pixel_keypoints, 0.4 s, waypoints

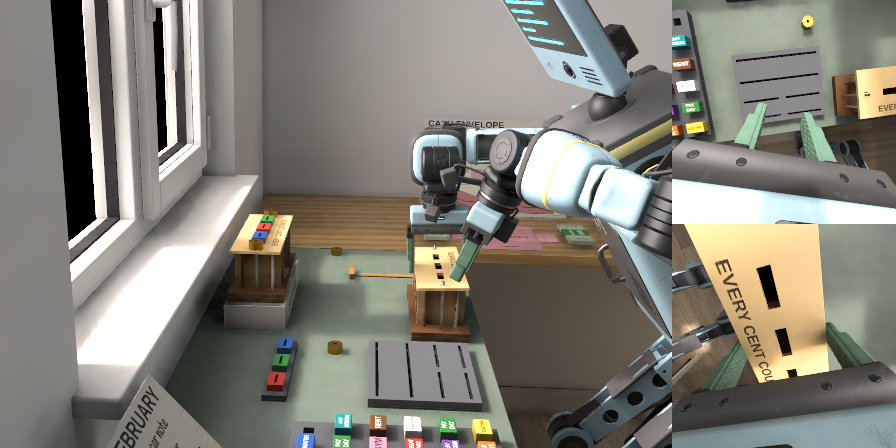R 204 84 1616, 2 96 28, -100 1 5, 95. L 204 72 1314, -37 85 38, 38 -24 90, 44. Base. Camera 634, 2 -96 -28

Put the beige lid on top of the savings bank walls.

R604478501627566501575563500 L656470500 B500500500
